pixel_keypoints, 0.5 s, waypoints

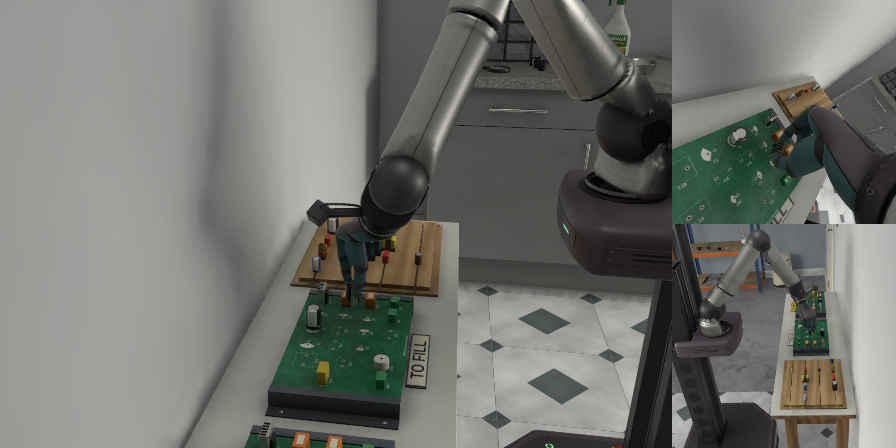R 26 93 1072, -2 91 42, -34 -40 85, 11, tips 15 29 124, 15 64 126, 7 45 63, -10 42 56, -22 42 51. Base. Camera 586, -1 -92 -39

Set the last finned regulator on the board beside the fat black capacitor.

R501508477500617482502607475t501515496i502485496m500499500r500500500l501499500
